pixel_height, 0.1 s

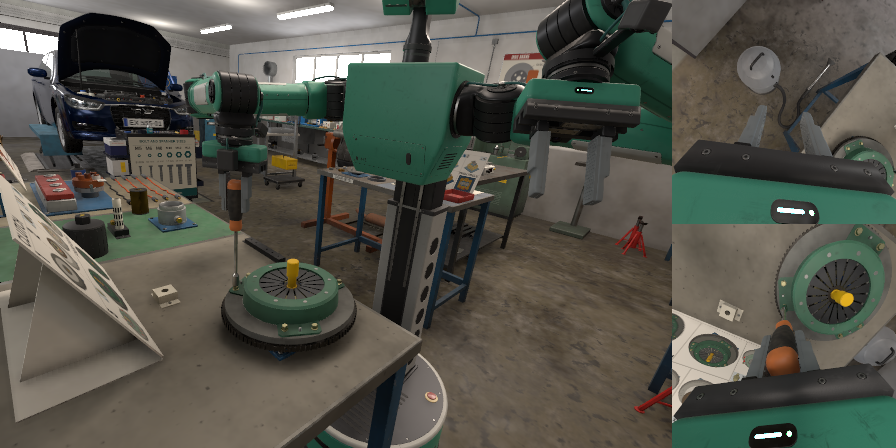R -183 199 640, -1 100 1, 99 1 -13, 29. L 262 61 363, -12 88 -46, -97 0 26, 45. Base. Camera 445, 3 33 94, 100 -9 0

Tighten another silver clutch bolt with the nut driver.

R235206243500498500471 L564188384 B500500500
